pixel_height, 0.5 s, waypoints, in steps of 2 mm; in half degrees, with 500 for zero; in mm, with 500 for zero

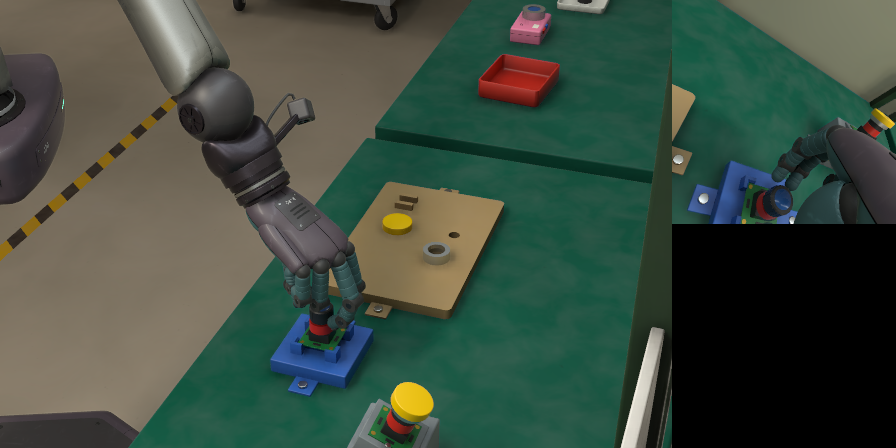R -37 711 948, -1 100 -1, 80 0 -60, 36, tips 15 21 124, 24 72 125, 7 73 125, -10 41 66, -21 39 60. Camera 1577, -2 54 84, 100 3 0

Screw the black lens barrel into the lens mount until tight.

R319304434501434499501t500500500i500500500r500500499l500500499
